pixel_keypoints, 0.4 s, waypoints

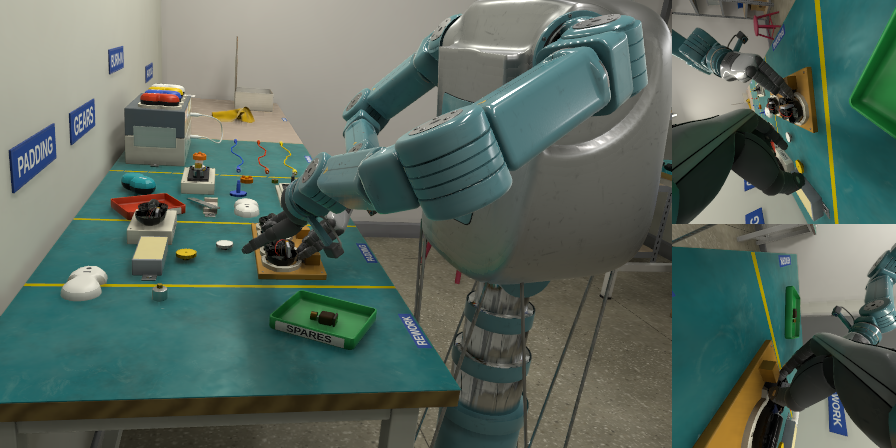R -61 50 1112, -72 68 11, 11 27 -96, 5, tips 16 33 124, 16 62 125, 7 44 64. L -133 31 1001, -80 51 31, -22 22 -95, 27, tips 15 -18 124, 15 -75 125, 7 -44 74. Base. Camera 431, 9 -95 -31

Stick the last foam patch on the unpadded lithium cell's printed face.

R513461495466523498467530493t500497501i499503501m500500506 L476470501415533498426520503t500501500i500500500m500500500 B499500500
